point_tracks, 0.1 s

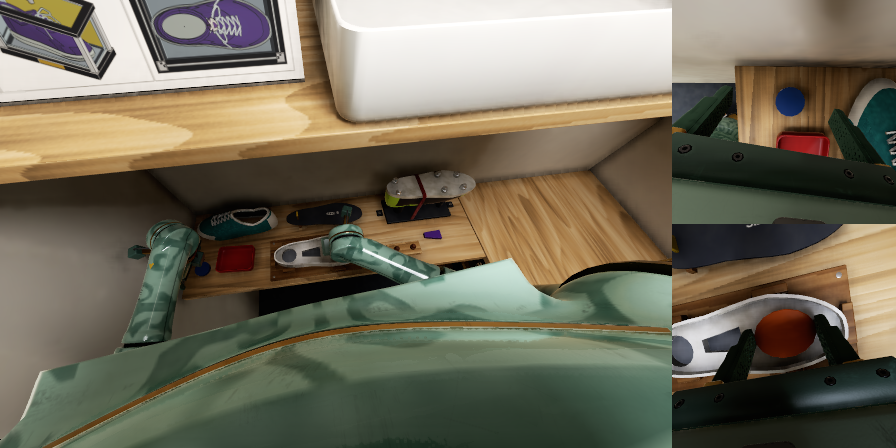R 10 63 701, -6 9 99, 99 -13 7, 67. L -427 123 651, -38 42 82, 7 -87 48, 110. Base. Camera 716, 0 -47 -88
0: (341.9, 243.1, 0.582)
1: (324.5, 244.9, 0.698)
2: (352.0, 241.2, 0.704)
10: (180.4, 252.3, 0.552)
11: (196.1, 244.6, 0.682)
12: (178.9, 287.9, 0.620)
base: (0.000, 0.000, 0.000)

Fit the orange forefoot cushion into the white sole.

0: (341.9, 243.6, 0.584)
1: (325.9, 245.2, 0.700)
2: (350.8, 241.8, 0.706)
10: (180.3, 252.4, 0.552)
11: (196.1, 244.6, 0.682)
12: (178.9, 287.9, 0.620)
